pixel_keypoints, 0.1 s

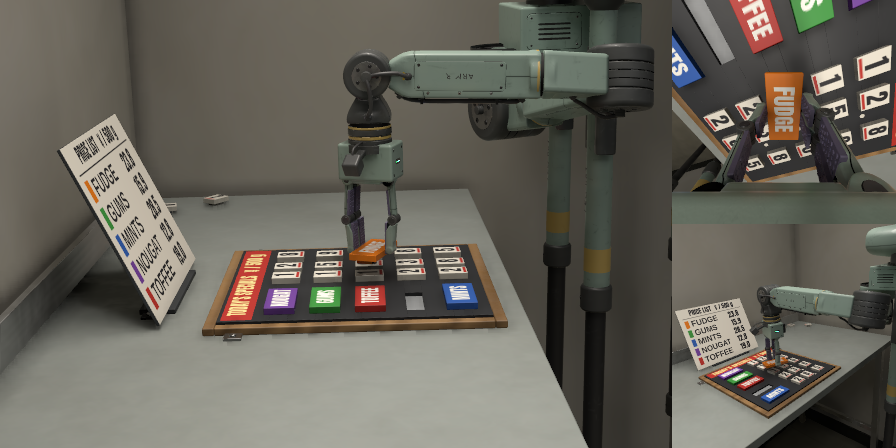R 55 24 1661, 4 97 23, -92 -6 38, 41. Base. Camera 485, -4 -97 -23

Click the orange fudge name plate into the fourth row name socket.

R553421465574544470538542463 B500500500
